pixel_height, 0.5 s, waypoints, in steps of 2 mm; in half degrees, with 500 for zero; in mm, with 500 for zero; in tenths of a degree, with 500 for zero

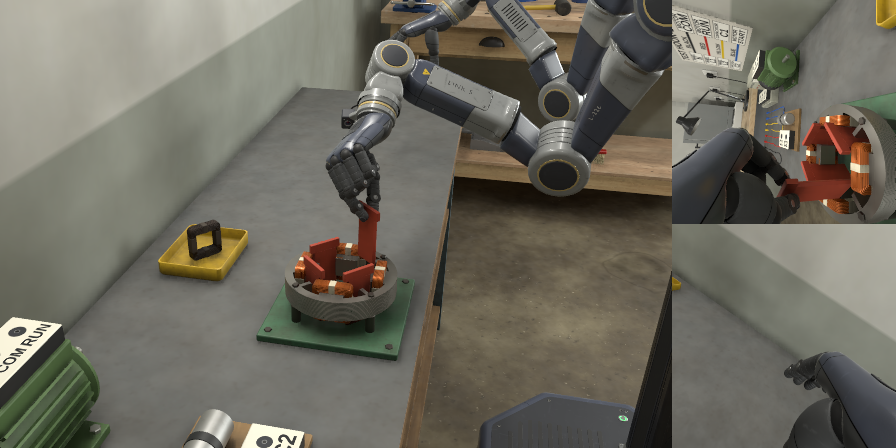R 164 392 1494, -17 97 -16, -98 -16 9, 96, tips 15 -12 123, 21 106 124, 4 106 125, -13 107 122, -28 104 102. L 48 437 894, 30 79 -54, 81 10 59, 0, tips 16 -37 124, 17 -53 126, 7 -45 63, -10 -42 56, -22 -42 51. Base. Camera 1394, 0 46 89, 100 -1 0

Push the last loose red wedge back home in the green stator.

R409070501500500500500 L366217472500500500501t501490496i501511496m500500500r500500500l500500500 B500500500
